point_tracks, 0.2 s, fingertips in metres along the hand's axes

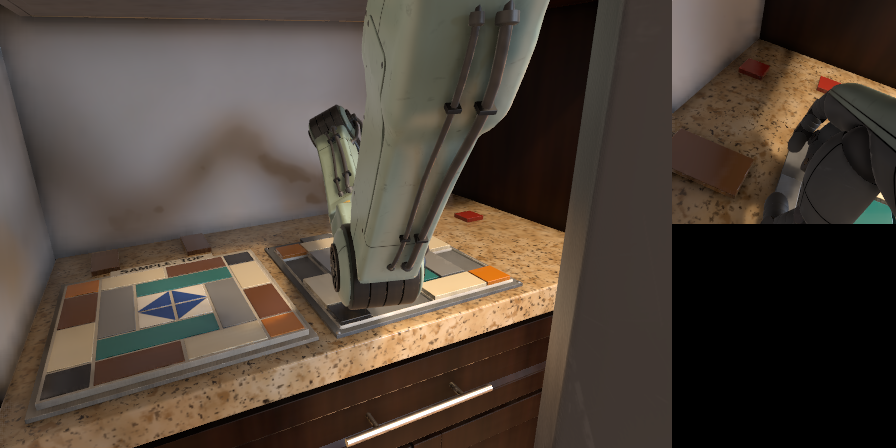R 74 -18 988, -11 79 61, 91 -16 37, 31, tips 21 22 130, 21 91 132, 8 53 89, -13 48 80. Base. Camera 341, -3 -95 -32
0: (377.2, 168.3, 0.915)
1: (358.0, 216.5, 0.978)
2: (378.4, 212.9, 0.997)
3 thumb: (0.021, 0.022, 0.130)
4 index: (0.021, 0.091, 0.132)
5 middle: (0.008, 0.053, 0.089)
6 ring: (-0.013, 0.048, 0.080)
base: (0.000, 0.000, 0.000)

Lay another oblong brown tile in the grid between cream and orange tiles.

0: (365.7, 164.5, 0.957)
1: (347.6, 210.8, 1.020)
2: (367.6, 207.6, 1.039)
3 thumb: (0.021, 0.021, 0.131)
6 ring: (-0.013, 0.048, 0.079)
